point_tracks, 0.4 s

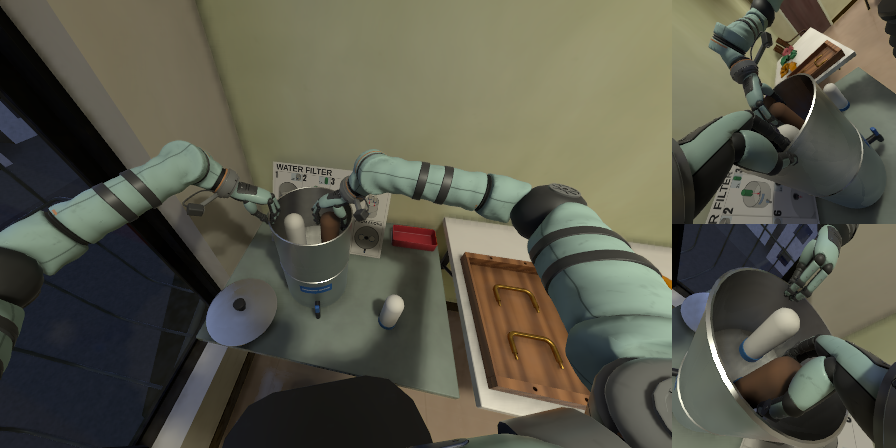R -15 -2 594, 1 68 73, -93 -27 26, 57, tips 12 5 104, 18 74 105, 4 74 106. L -165 -10 555, 13 66 74, -98 21 -2, 0, tips 13 -35 104, 17 -44 105, 4 -44 105. Base. Camera 728, 1 -68 -73
0: (328.0, 185.9, 0.506)
1: (342.9, 226.4, 0.584)
2: (316.2, 218.5, 0.604)
3: (0.012, 0.005, 0.104)
4: (0.018, 0.074, 0.105)
5: (0.004, 0.074, 0.106)
10: (248.6, 180.3, 0.466)
11: (264.6, 220.0, 0.555)
12: (272.6, 218.3, 0.555)
13: (0.013, -0.035, 0.104)
14: (0.017, -0.044, 0.105)
15: (0.004, -0.044, 0.105)
base: (0.000, 0.000, 0.000)

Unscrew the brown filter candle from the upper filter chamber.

0: (327.9, 186.1, 0.506)
1: (333.2, 233.0, 0.569)
2: (324.3, 213.0, 0.618)
10: (248.6, 180.1, 0.466)
11: (264.6, 219.9, 0.555)
12: (272.6, 218.2, 0.555)
13: (0.019, -0.075, 0.075)
14: (0.016, -0.017, 0.087)
15: (0.004, -0.027, 0.095)
